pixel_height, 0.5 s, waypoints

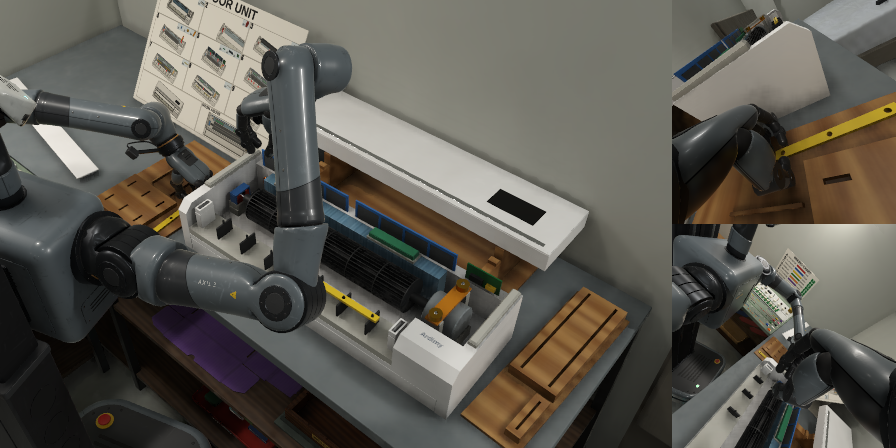R -130 770 993, -6 100 5, -87 -7 49, 15, tips 16 31 123, 25 63 125, 6 62 124, -13 40 67. L -340 1158 1273, -3 99 -10, -90 1 44, 6, tips 17 -30 107, 25 -62 109, 6 -44 74, -13 -40 67. Base. Camera 1165, 0 69 72, 100 0 0

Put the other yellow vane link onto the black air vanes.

R260146395500500500501t500499500i500500500m500501500r500500500 L193203007500500500495t500499499i500505499m500500500r500500500 B500500500
